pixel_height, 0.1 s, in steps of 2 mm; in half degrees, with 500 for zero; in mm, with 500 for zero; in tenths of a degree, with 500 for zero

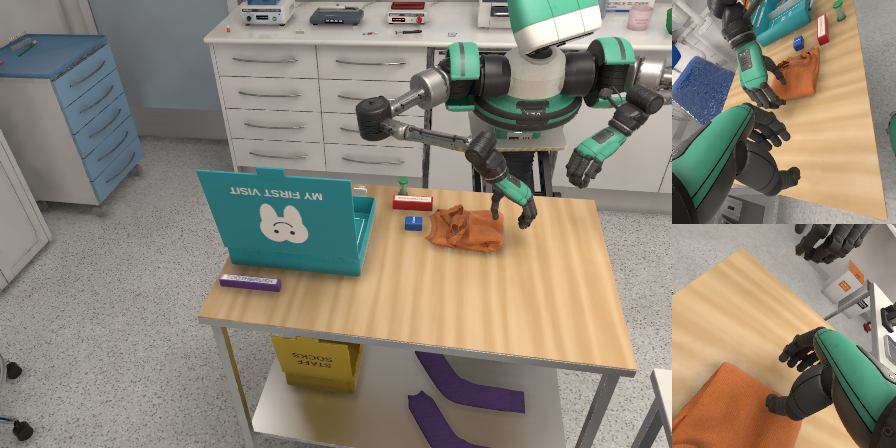R 384 877 1120, -8 100 1, 98 8 -20, 47, tips 15 17 125, 21 79 126, 4 79 125, -13 79 122, -28 82 109. L 573 801 1171, 0 100 1, 95 -1 31, 37, tips 14 -21 124, 21 -73 125, 4 -73 125, -13 -74 122, -28 -76 109. Base. Camera 1739, -4 62 79, 100 6 0

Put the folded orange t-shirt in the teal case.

R502218427499500498493t500504500i500496500m500497500r500495500l500497500 L582175469500500500499t500500500l500500500 B500500500
